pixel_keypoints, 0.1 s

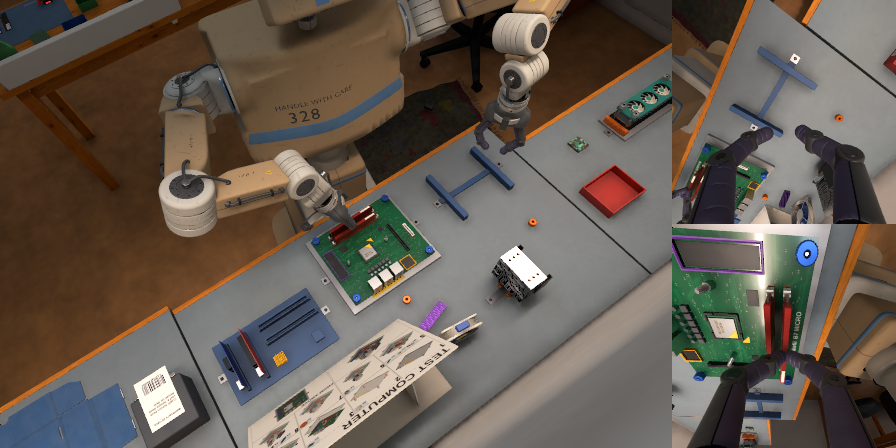R 31 -15 1123, 36 26 90, -56 -71 43, 0, tips 0 -5 146, 0 8 146. L 377 -183 1053, 8 47 88, 92 30 -24, 24, tips 0 21 146, 0 -20 146. Base. Camera 1866, -8 -47 -88

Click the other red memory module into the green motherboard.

R494473512514498511509490511t500505497i500492496 L670332500i500501500 B500500500
